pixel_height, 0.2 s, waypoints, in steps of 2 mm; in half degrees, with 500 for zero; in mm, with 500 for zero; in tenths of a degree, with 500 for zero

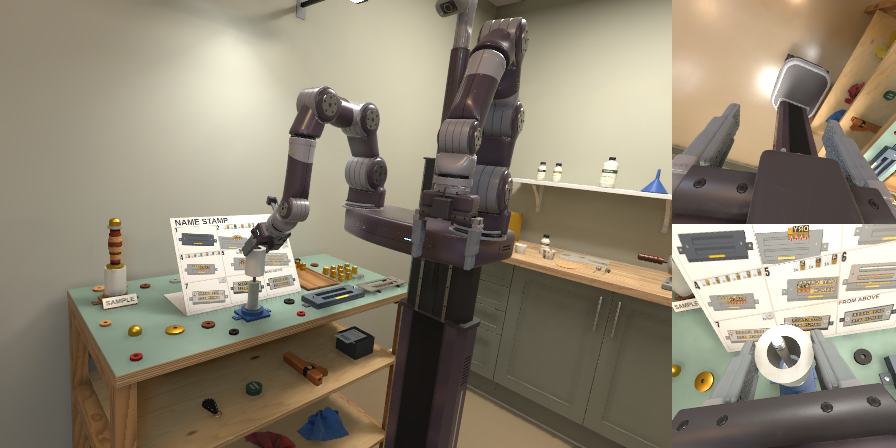R -210 295 1095, -51 67 54, 72 0 69, 57. L 221 170 708, 1 100 1, -81 0 59, 94. Base. Camera 1363, 2 18 98, 100 -10 0

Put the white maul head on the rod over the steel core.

R255254525499500500490 L441255596500501499500 B500500501
